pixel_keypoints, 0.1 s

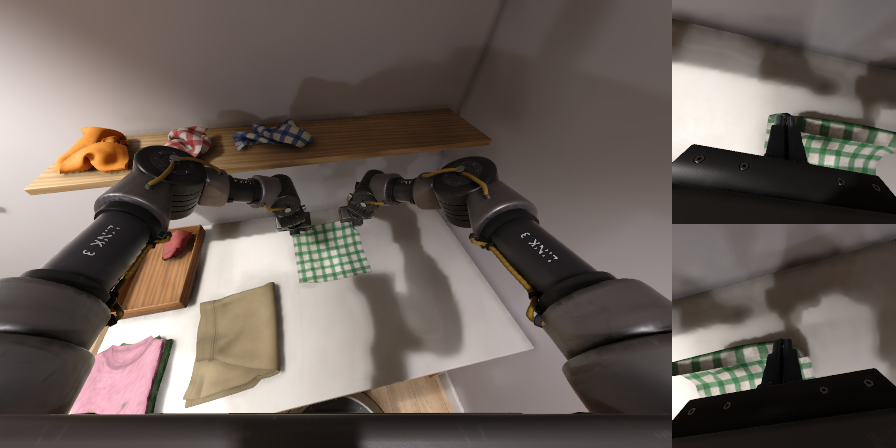R 58 -18 863, -10 21 97, 98 -14 13, 2. L -147 14 836, -8 22 97, 99 -11 11, 2. Base. Head 0 48. Camera 1526, 0 -67 -74

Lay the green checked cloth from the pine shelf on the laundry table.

R521481488511494489520492490 L456495487465505490456507489 B500500500 E499500
